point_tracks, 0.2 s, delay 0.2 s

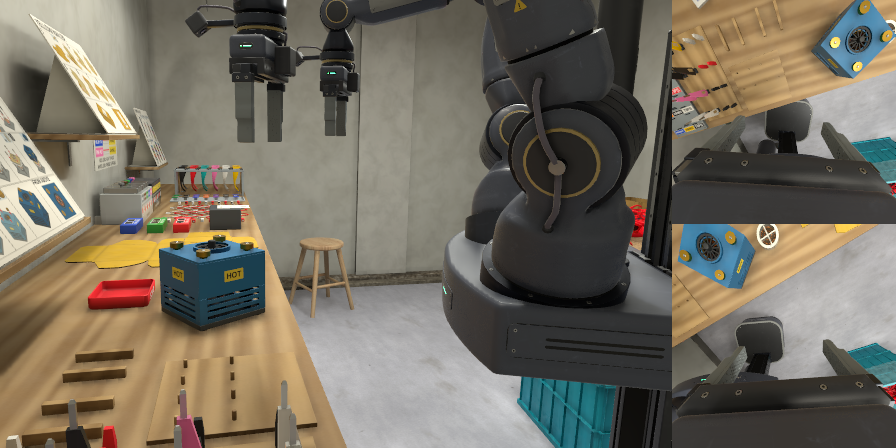R 0 -193 1035, -2 98 17, 18 -17 97, 110. L -103 -125 694, -2 98 17, 18 -17 97, 110. Base. Camera 337, 2 -98 -17
0: (336.0, 68.8, 1.014)
1: (328.9, 128.7, 0.972)
2: (340.5, 129.7, 1.098)
10: (259.8, 41.6, 0.673)
11: (274.7, 132.9, 0.757)
12: (243.7, 132.1, 0.631)
base: (0.000, 0.000, 0.000)

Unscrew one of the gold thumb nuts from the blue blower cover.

0: (336.1, 68.9, 1.016)
1: (328.9, 128.8, 0.973)
2: (340.5, 129.8, 1.099)
10: (259.7, 41.5, 0.674)
11: (274.6, 132.7, 0.758)
12: (243.6, 131.8, 0.632)
base: (0.027, -0.076, 0.188)
